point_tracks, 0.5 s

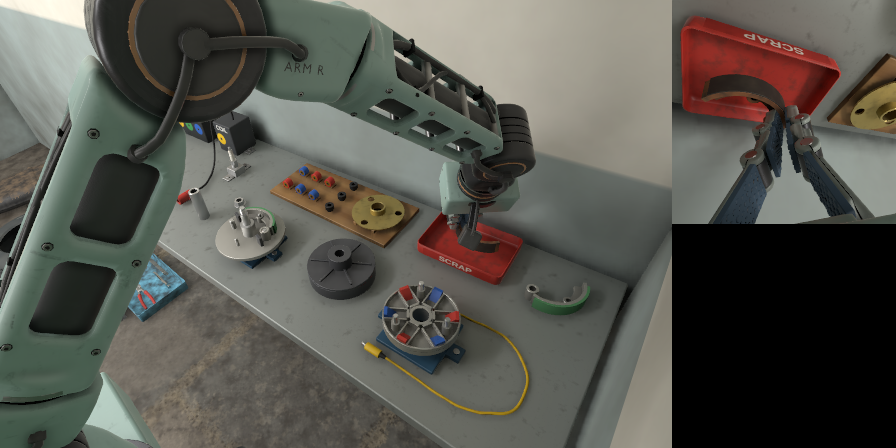R 217 -8 729, 13 29 95, -99 5 11, 6. Camera 588, -10 -73 -68
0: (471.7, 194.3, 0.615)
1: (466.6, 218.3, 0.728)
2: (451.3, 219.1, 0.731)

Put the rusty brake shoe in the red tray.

0: (468.7, 211.4, 0.639)
1: (462.4, 232.2, 0.752)
2: (451.0, 232.8, 0.754)
